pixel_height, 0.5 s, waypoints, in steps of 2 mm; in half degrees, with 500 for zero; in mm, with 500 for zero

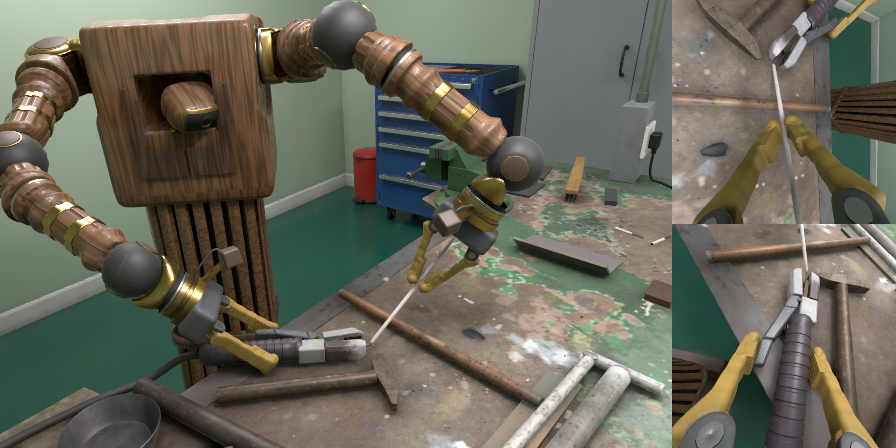R -123 432 566, 74 66 7, 10 0 -100, 57. L 109 368 622, -55 83 6, -74 -53 41, 4. Camera 1304, -2 40 92, 100 5 0

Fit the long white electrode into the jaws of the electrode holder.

R265342436500498500492 L425280473502474518496
